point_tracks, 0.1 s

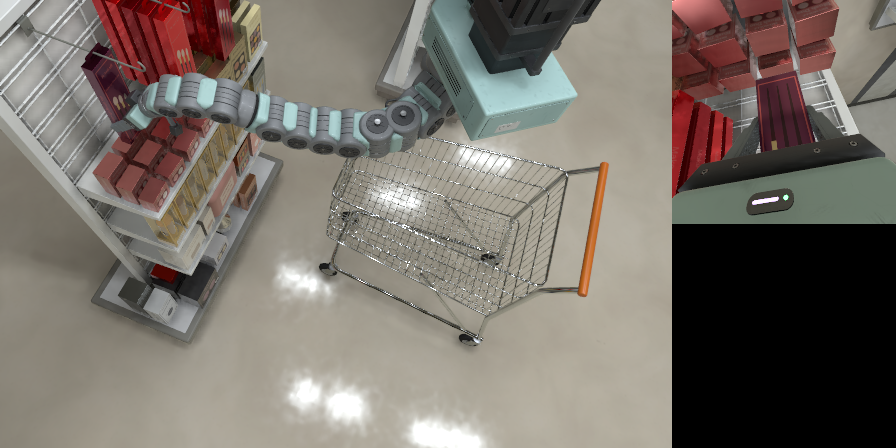R -562 -289 1307, -72 3 69, -37 83 -41, 73. Base. Camera 2433, 8 -42 -91
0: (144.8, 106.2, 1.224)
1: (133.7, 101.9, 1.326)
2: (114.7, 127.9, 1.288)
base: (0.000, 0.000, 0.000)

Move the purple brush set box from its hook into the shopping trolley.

0: (145.4, 108.0, 1.219)
1: (134.3, 105.3, 1.322)
2: (115.6, 129.1, 1.284)
